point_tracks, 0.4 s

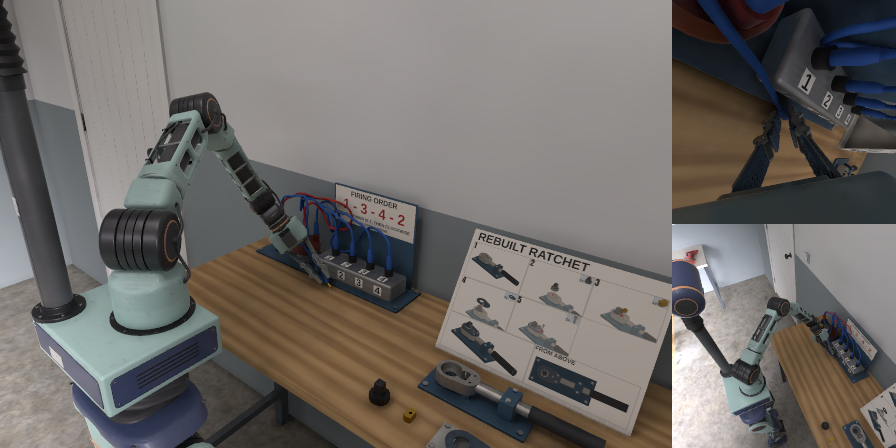R -44 148 1430, 61 77 20, 79 -60 -8, 14. Base. Camera 737, 1 -92 -40
0: (294.4, 242.2, 1.405)
1: (315.4, 276.8, 1.431)
2: (324.6, 269.8, 1.428)
base: (0.000, 0.000, 0.000)

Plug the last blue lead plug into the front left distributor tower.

0: (294.2, 227.3, 1.386)
1: (316.6, 261.4, 1.414)
2: (322.1, 257.4, 1.412)
